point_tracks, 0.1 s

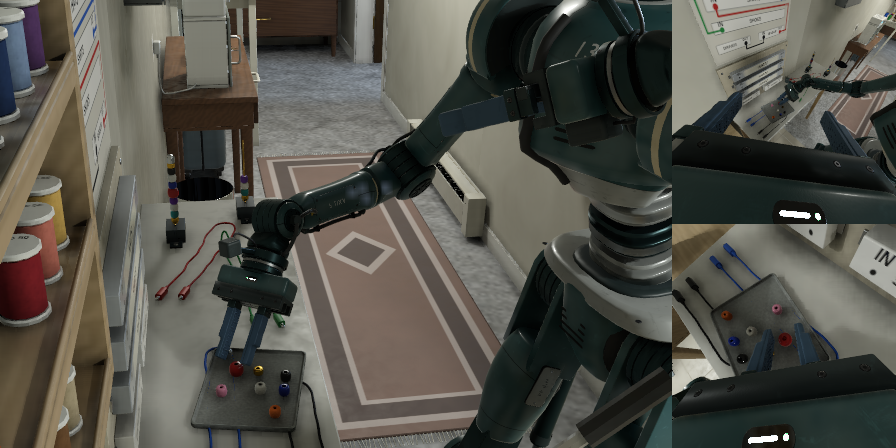R -145 186 1184, -28 92 -26, -92 -18 35, 30. L 144 -102 761, -68 12 72, 69 -22 69, 110. Base. Camera 719, 2 -90 -43
0: (259.2, 274.0, 1.216)
1: (249.4, 356.6, 1.175)
2: (219.0, 348.6, 1.193)
10: (611.6, 80.6, 0.675)
11: (528.5, 103.9, 0.806)
12: (449.6, 122.1, 0.716)
base: (0.000, 0.000, 0.000)

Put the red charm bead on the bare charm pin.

0: (259.6, 282.7, 1.221)
1: (249.7, 365.3, 1.181)
2: (219.5, 357.2, 1.198)
10: (611.7, 80.3, 0.675)
11: (528.6, 103.7, 0.806)
12: (449.8, 121.8, 0.716)
